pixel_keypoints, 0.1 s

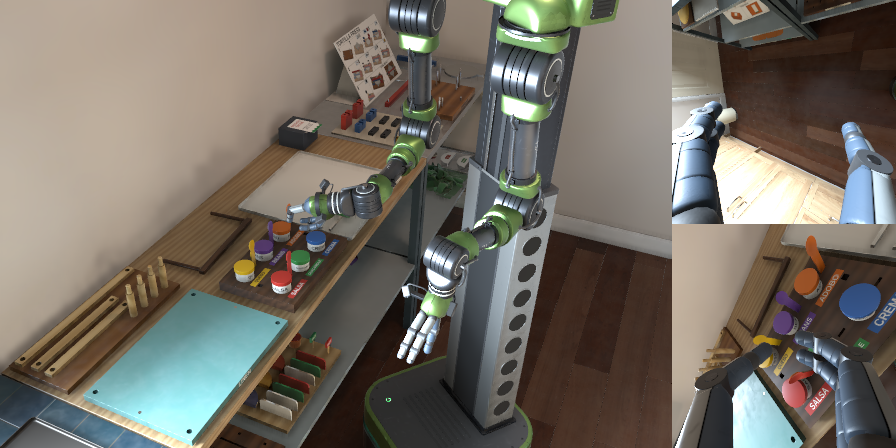R -107 -8 2001, -59 33 73, 80 31 51, 25, tips 0 -22 145, 12 20 146, -12 21 146. L 183 281 1593, -35 93 11, 42 6 90, 126, tips 0 75 145, 12 -74 147, -12 -74 147. Base. Camera 1305, 0 -83 -56

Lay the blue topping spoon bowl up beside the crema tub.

R479456517452483519467498512t500501500i500499500m500500500 L600613500 B500500500
